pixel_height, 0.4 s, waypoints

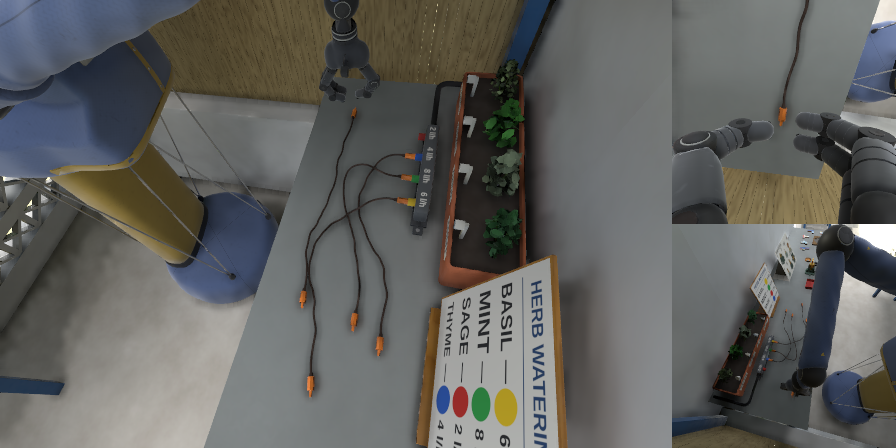R -29 701 781, 1 100 0, -99 1 14, 24, tips 0 -24 159, 15 23 160, -15 23 160. Base. Camera 785, -9 88 47, 99 10 0

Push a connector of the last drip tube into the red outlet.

R352110029499511501500i500500501m500500500 B500500500
